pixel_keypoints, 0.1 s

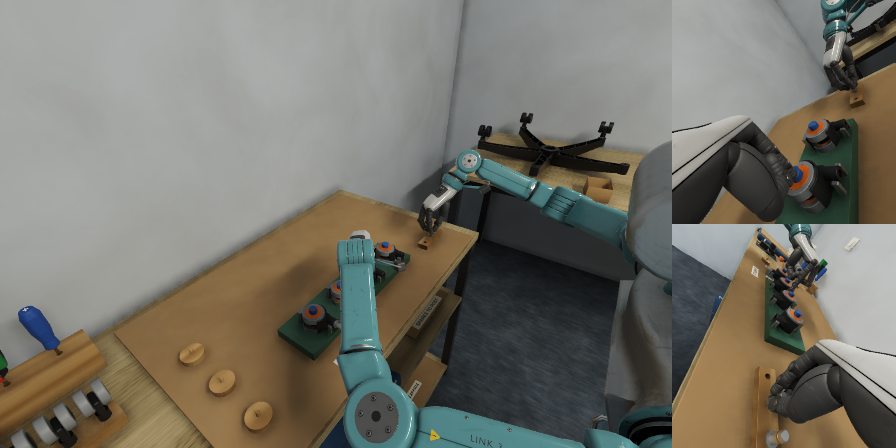R 298 13 1045, 1 86 51, -93 20 -31, 2, tips 15 38 124, 22 54 126, 4 55 126. L 71 95 857, 12 60 79, 5 79 -61, 0, tips 21 -44 80, 18 -46 124, 6 -44 75. Base. Camera 630, -4 -85 -53

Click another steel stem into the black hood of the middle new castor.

R600445489596497489593498491t500507498i499495498m500496498 L524520510527565507526555507t500500500i500500499m500500500 B500500500
